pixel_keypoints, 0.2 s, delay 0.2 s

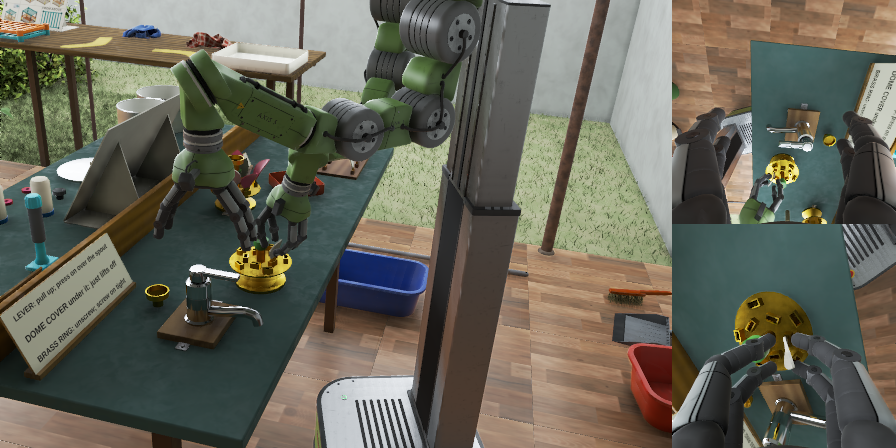R -132 43 1465, -31 78 55, 78 54 -32, 17, tips 19 -16 146, 18 16 147, -18 16 147, -18 -17 147. L -215 14 1096, -6 90 44, -98 -13 13, 126, tips 18 74 147, 18 -74 147, -18 -74 147, -18 74 147. Base. Camera 796, 6 -90 -43

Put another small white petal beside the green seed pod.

R454436497434495498449510496t500499500i500500500m500500500r500500500 L368410500 B500500500
